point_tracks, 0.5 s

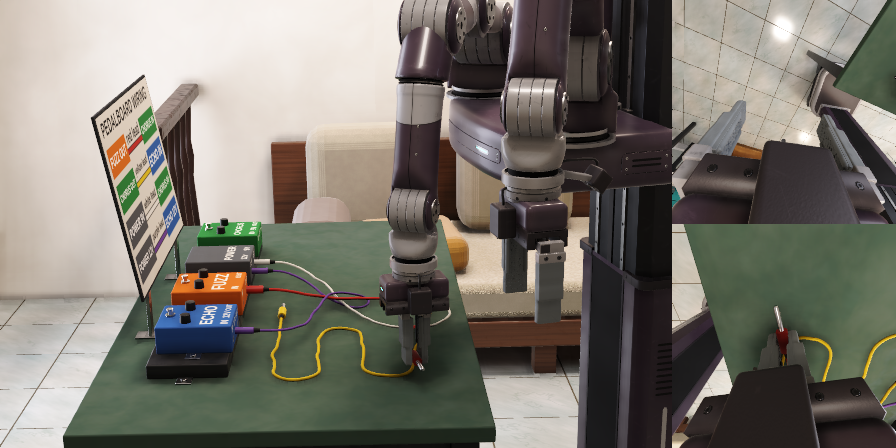R 118 195 1658, 3 96 27, -98 7 -16, 13. L 228 85 1292, 3 96 28, -20 -27 94, 94. Base. Camera 703, -3 -96 -28
0: (412.8, 276.8, 1.626)
1: (424.3, 351.9, 1.660)
2: (403.1, 353.9, 1.655)
10: (531.5, 196.4, 1.258)
11: (512.7, 279.9, 1.346)
12: (548.4, 312.5, 1.238)
base: (0.000, 0.000, 0.000)

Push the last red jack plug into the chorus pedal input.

0: (375.4, 236.3, 1.732)
1: (383.2, 308.9, 1.762)
2: (370.9, 307.9, 1.768)
10: (531.1, 196.0, 1.259)
11: (512.4, 279.5, 1.346)
12: (548.0, 312.1, 1.239)
